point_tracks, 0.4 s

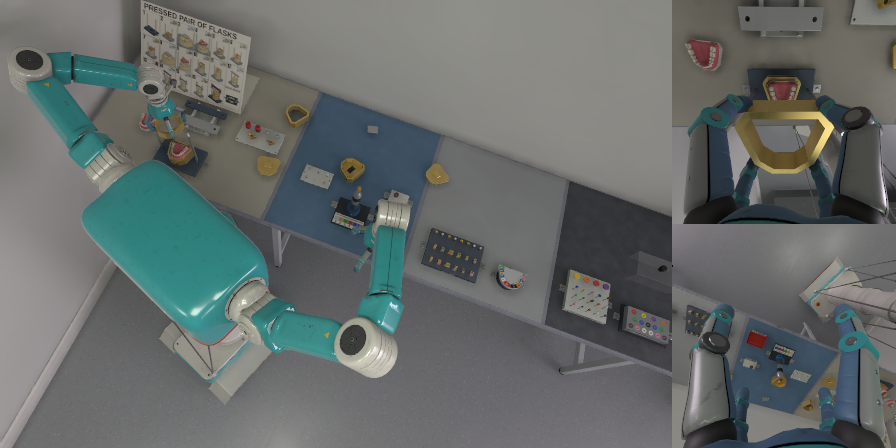R 100 66 1220, -10 38 92, -75 -64 19, 126, tips 0 -73 123, 72 0 123, 0 72 123, -72 0 123. L -553 -330 1553, -8 40 91, 90 -36 24, 84, tips 0 52 124, 52 0 123, 0 -46 123, -46 0 123. Base. Camera 2419, 10 -38 -92
0: (382.6, 231.5, 1.109)
1: (395.6, 267.0, 1.206)
2: (352.6, 230.4, 1.233)
3: (0.000, -0.073, 0.123)
4: (0.072, 0.000, 0.123)
5: (0.000, 0.072, 0.123)
6: (-0.072, 0.000, 0.123)
10: (157.6, 99.6, 1.443)
11: (182.7, 118.0, 1.565)
12: (151.5, 127.9, 1.540)
13: (0.000, 0.052, 0.124)
14: (0.052, 0.000, 0.123)
15: (0.000, -0.046, 0.123)
16: (-0.046, 0.000, 0.123)
base: (0.000, 0.000, 0.000)

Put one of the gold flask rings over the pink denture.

10: (164.3, 117.2, 1.526)
11: (185.4, 133.8, 1.646)
12: (159.9, 142.1, 1.625)
13: (0.000, 0.025, 0.120)
14: (0.007, 0.000, 0.111)
15: (0.000, -0.006, 0.110)
16: (-0.007, 0.000, 0.110)
